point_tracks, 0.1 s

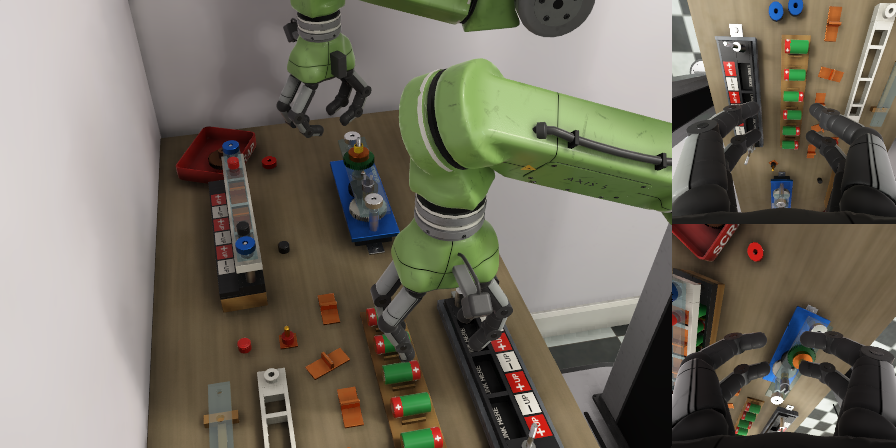R -17 -149 1017, 4 75 66, 82 -40 41, 32, tips 18 -24 130, 18 24 130, -18 24 130, -18 -24 130. L 103 108 681, 3 75 66, -98 14 -11, 55, tips 18 36 146, 18 -36 146, -18 -36 147, -18 36 146. Base. Camera 683, -3 -75 -66
0: (320.0, 51.5, 0.939)
1: (309.7, 130.4, 1.007)
2: (338.2, 118.6, 1.028)
3: (0.018, -0.024, 0.130)
4: (0.018, 0.024, 0.130)
5: (-0.018, 0.024, 0.130)
6: (-0.018, -0.024, 0.130)
10: (445.0, 243.0, 0.602)
11: (399.9, 335.5, 0.677)
12: (472.0, 324.0, 0.685)
13: (0.018, 0.036, 0.146)
14: (0.018, -0.036, 0.146)
15: (-0.018, -0.036, 0.147)
16: (-0.018, 0.036, 0.146)
base: (0.000, 0.000, 0.000)

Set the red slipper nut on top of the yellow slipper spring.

0: (290.8, 60.8, 0.988)
1: (286.9, 137.6, 1.051)
2: (305.5, 121.7, 1.083)
6: (-0.018, -0.023, 0.130)
10: (444.5, 243.0, 0.602)
11: (399.3, 335.5, 0.677)
12: (471.8, 323.9, 0.685)
13: (0.018, 0.035, 0.146)
